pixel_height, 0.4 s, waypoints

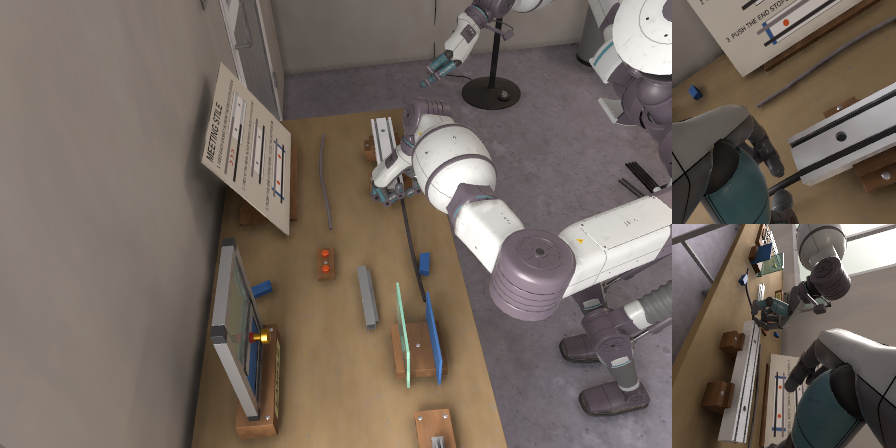R 169 822 1330, -69 71 11, -30 -16 -94, 47, tips 22 11 154, 22 104 155, 9 55 93. L 71 968 1012, 27 96 2, 95 -27 15, 7, tips 24 -39 133, 26 -78 135, 9 -54 88. Base. Camera 1024, -7 71 70, 100 10 0

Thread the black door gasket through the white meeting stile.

R428075202500500500501t500500500i500500500m500500500 L408233024531493502504t500503501i499498500m500500504 B500500500
